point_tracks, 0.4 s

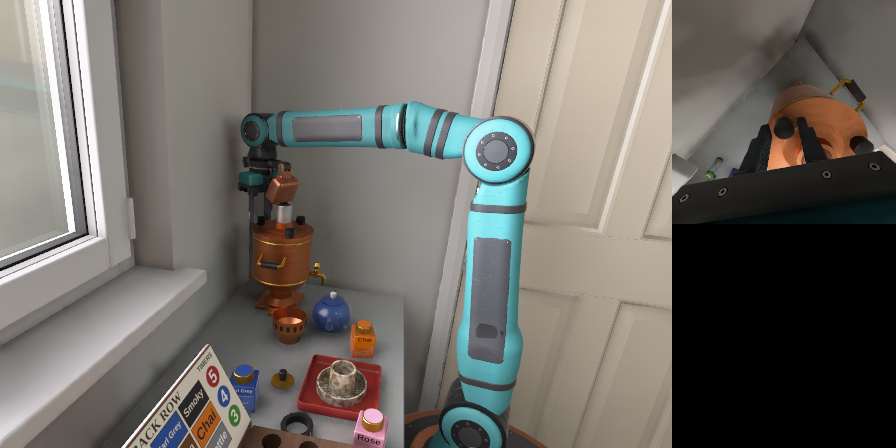R -199 -19 1050, -8 95 30, 64 -18 74, 35. Camera 558, 8 -95 -30
0: (260.7, 170.8, 1.014)
1: (251.3, 217.6, 1.030)
2: (267.6, 214.1, 1.070)

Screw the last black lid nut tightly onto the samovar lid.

0: (260.7, 171.0, 1.014)
1: (256.8, 216.6, 1.043)
2: (262.6, 215.2, 1.058)
